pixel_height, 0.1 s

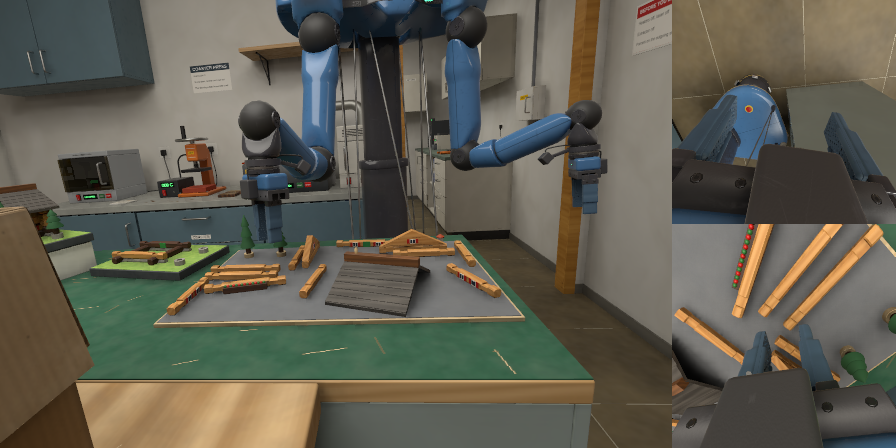R -149 180 696, -2 100 -6, -68 3 74, 32. L 622 214 901, 6 100 -6, -36 -4 -93, 94. Base. Camera 271, -2 23 97, 100 7 0

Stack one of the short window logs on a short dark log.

R293233094500481500500 L583205057 B500500500
